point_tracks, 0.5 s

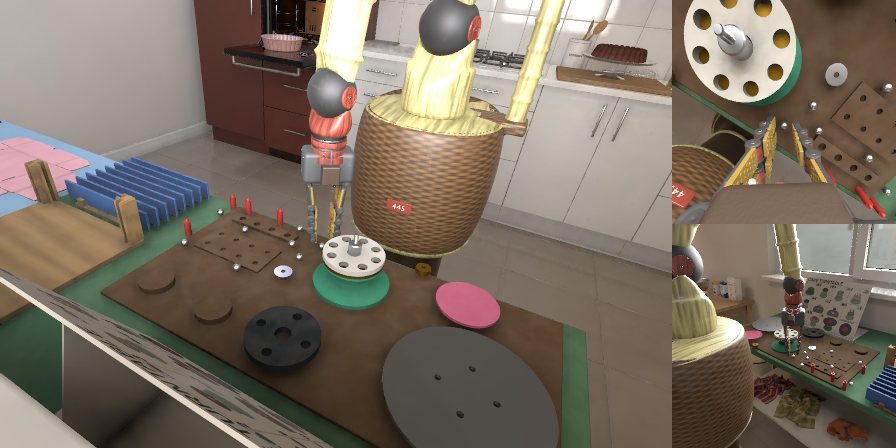R -27 17 786, -7 85 52, -98 3 -18, 26. Camera 483, 7 -85 -53
0: (325.4, 177.7, 0.723)
1: (333.0, 230.9, 0.790)
2: (310.7, 231.7, 0.781)

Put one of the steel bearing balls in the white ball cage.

0: (325.2, 181.3, 0.725)
1: (332.8, 234.0, 0.792)
2: (310.5, 234.8, 0.784)
